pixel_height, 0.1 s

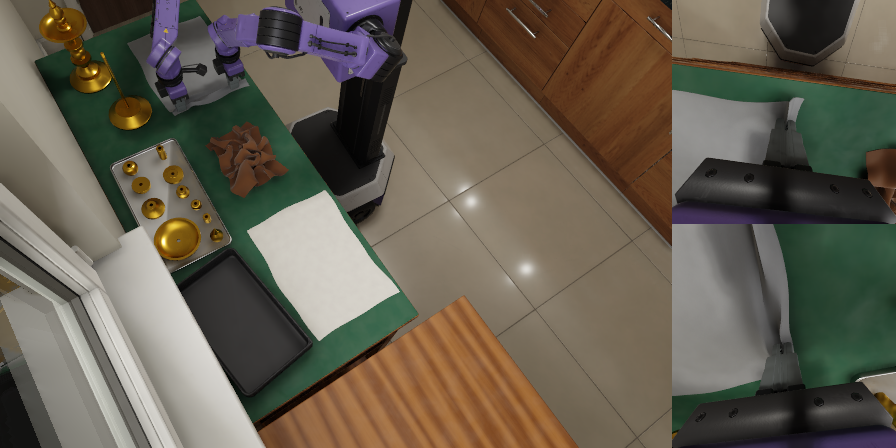R -379 1320 963, 1 100 0, 49 0 -87, 3. L -229 1318 1052, 0 100 0, 50 0 -87, 2. Base. Camera 1335, 6 91 41, 100 -7 0

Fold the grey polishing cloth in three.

R181106031500499501502 L235083033500500500498 B500500500
